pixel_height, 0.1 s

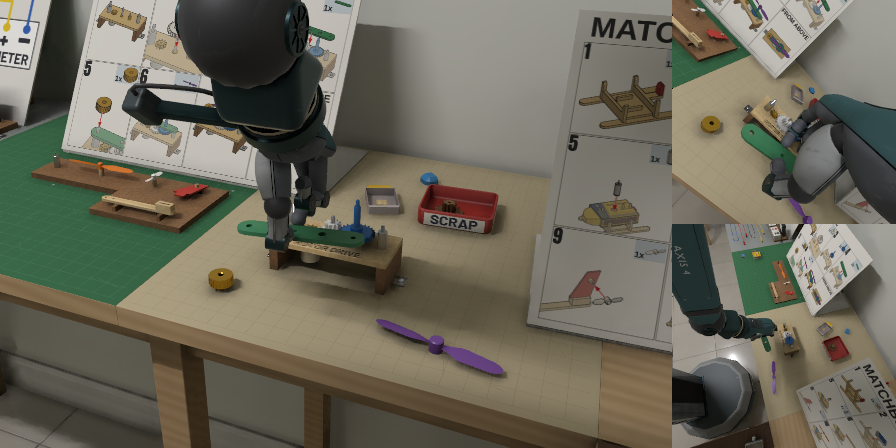R -29 282 518, 2 100 0, 32 -1 95, 11, tips 17 26 106, 18 59 108, 7 45 65. Base. Camera 364, 1 46 89, 100 -2 0

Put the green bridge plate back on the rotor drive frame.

R312203099500502501496t500502499i500496498m500500500 B500500500
